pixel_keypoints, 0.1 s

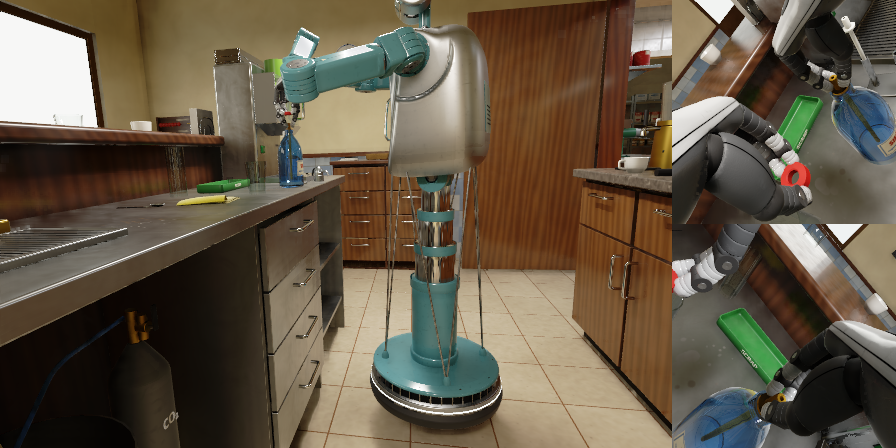R -176 -374 1463, 0 98 17, -100 1 -7, 6, tips 15 34 125, 21 55 126, 4 56 125. L -162 -382 1325, 3 98 18, 81 8 -58, 21, tips 16 -26 125, 21 -62 126, 5 -61 125. Base. Camera 1026, -4 -98 -18

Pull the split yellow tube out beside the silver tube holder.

R452299500455349500451349500t500503499i500501499m500499500 L449275500454330503449331497t502485496i499512496m500503499 B500500500
